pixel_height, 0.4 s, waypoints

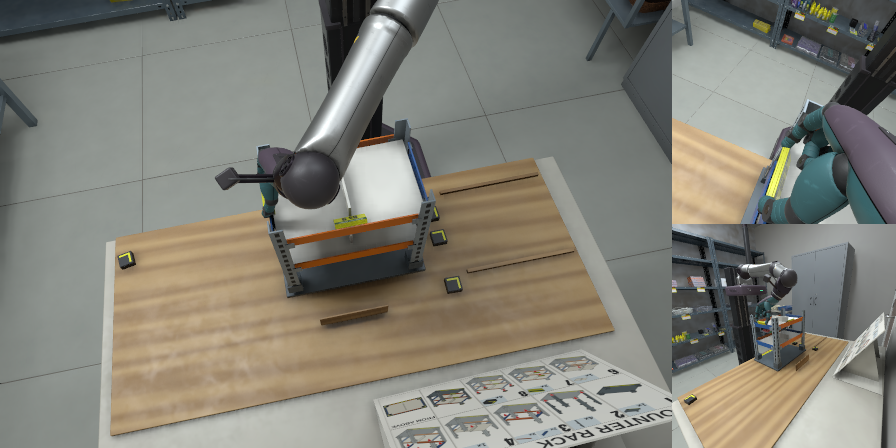R -164 725 451, -33 94 -5, -18 -1 98, 36, tips 15 12 124, 15 81 126, 6 44 74, -10 40 66, -21 39 60. Base. Camera 992, -5 88 47, 100 5 0

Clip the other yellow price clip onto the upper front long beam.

R263193269500500500484t500507500i500493500m500500497r500500497l500500497 B500500500
